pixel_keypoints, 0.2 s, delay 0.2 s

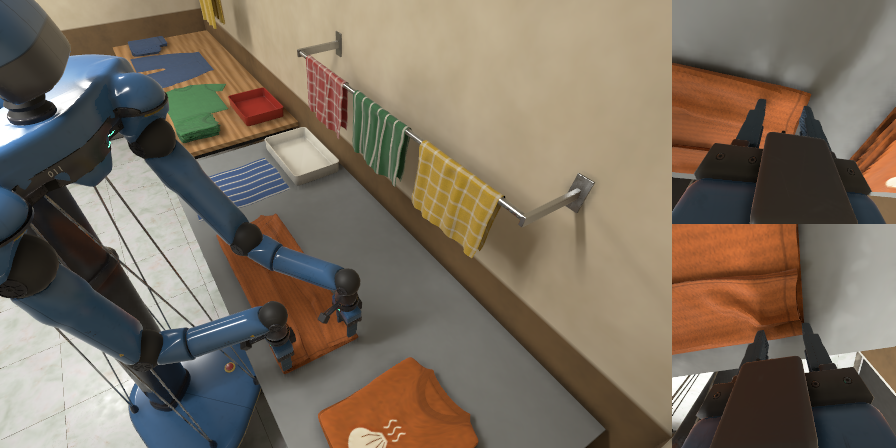R -159 397 1159, 1 72 70, 50 60 -63, 50. L 33 321 1235, 1 72 70, 50 60 -63, 50. Base. Camera 1133, -1 -72 -70

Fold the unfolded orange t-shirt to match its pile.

R440669516 L511620514516664513505639512 B500500500
